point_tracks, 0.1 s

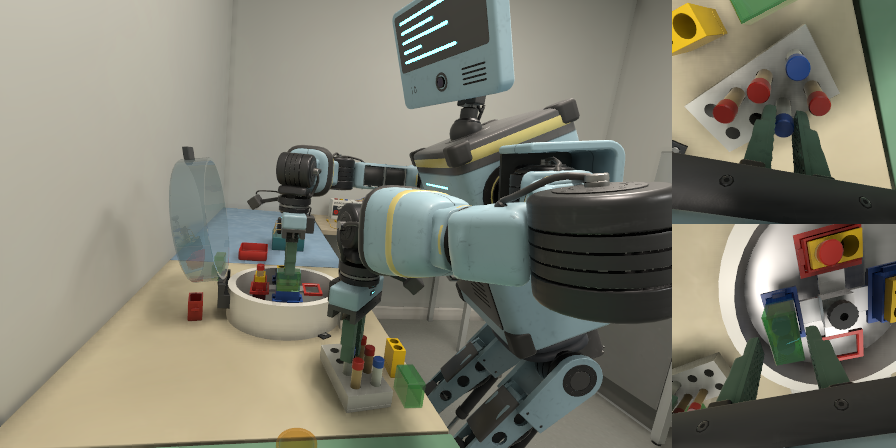R -101 91 761, -10 98 18, -16 -19 97, 41. L 24 207 571, -10 98 17, -45 11 -89, 17. Base. Camera 366, 10 -98 -17
0: (292.8, 210.6, 0.739)
1: (289.1, 269.2, 0.731)
2: (288.1, 260.6, 0.790)
10: (358.0, 279.8, 0.550)
11: (345.0, 354.5, 0.554)
12: (354.3, 344.8, 0.587)
base: (0.000, 0.000, 0.000)

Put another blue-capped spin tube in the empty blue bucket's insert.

0: (293.0, 194.6, 0.742)
1: (289.6, 254.6, 0.721)
2: (288.2, 244.1, 0.805)
10: (360.0, 265.2, 0.547)
11: (347.3, 340.1, 0.552)
12: (355.7, 331.9, 0.582)
